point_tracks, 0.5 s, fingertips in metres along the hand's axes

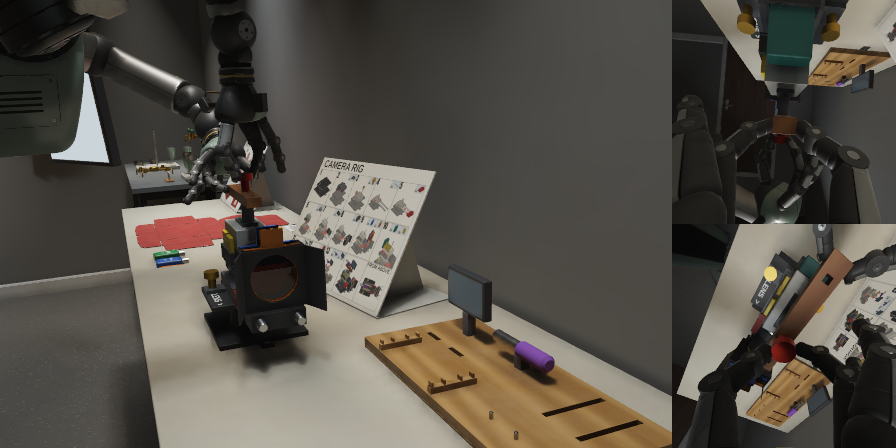R -161 -93 1073, 5 98 21, 53 -20 82, 23, tips 0 -21 145, 23 77 145, 0 19 146, -23 78 145. L -197 -73 1182, 33 61 -72, 94 -11 33, 19, tips 0 20 144, 23 -89 140, 0 -17 145, -23 -79 145. Base. Camera 406, -5 -98 -21
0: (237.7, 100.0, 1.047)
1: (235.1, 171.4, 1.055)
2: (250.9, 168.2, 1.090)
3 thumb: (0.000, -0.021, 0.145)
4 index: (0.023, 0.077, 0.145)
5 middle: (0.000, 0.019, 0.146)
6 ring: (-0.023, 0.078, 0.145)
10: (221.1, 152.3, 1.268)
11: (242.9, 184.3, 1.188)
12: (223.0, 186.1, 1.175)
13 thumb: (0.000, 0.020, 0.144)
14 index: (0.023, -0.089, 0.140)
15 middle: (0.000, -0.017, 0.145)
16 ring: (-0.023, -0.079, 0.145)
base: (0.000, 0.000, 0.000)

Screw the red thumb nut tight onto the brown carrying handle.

0: (237.7, 100.2, 1.047)
1: (241.4, 171.6, 1.049)
2: (244.7, 168.4, 1.095)
3 thumb: (0.000, -0.023, 0.145)
4 index: (0.023, 0.078, 0.144)
5 middle: (0.000, 0.021, 0.146)
6 ring: (-0.023, 0.077, 0.145)
10: (221.2, 152.3, 1.268)
11: (239.3, 184.7, 1.186)
12: (227.1, 185.8, 1.178)
13 thumb: (0.000, -0.013, 0.126)
14 index: (0.023, -0.088, 0.140)
15 middle: (0.000, 0.029, 0.114)
